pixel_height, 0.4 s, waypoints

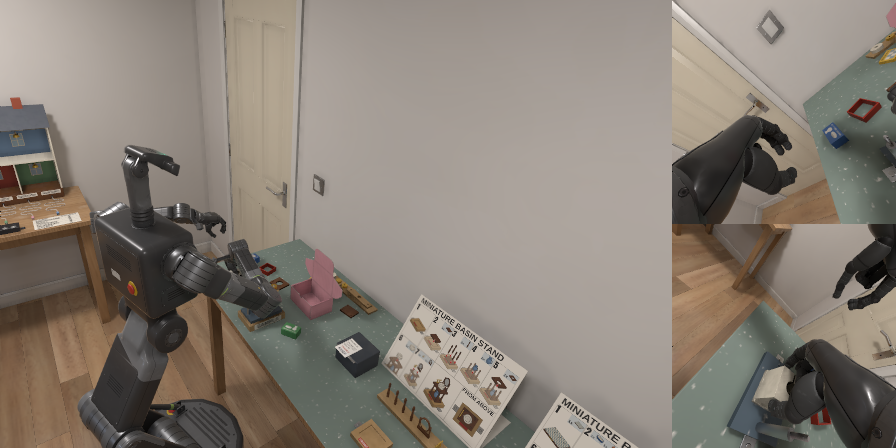R -368 1099 1516, 13 99 9, -58 0 82, 31, tips 14 15 124, 15 77 125, 6 45 63, -10 43 56, -22 42 51. L -468 985 1674, 17 94 31, -70 33 -63, 26, tips 15 -26 124, 24 -67 125, 7 -67 125, -10 -41 66, -21 -39 59. Base. Camera 1167, 4 47 88, 100 -8 0

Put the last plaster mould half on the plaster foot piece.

R233273067500500500484t501514498i501486498m500500500r500499500l500500500 L217232182500500500501t500500500i500500500m500500500r500500499l500500499 B500500500
